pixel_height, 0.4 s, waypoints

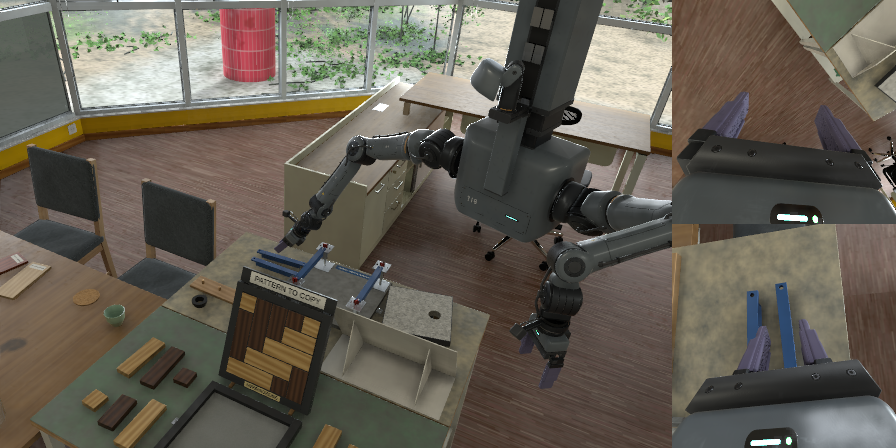R -158 1333 1835, -59 77 22, 35 0 94, 42. L 514 941 868, 0 100 0, -15 0 99, 94. Base. Camera 1413, 3 55 83, 100 -5 0

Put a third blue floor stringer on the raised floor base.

R281257022500503500500 L535364472 B500500500
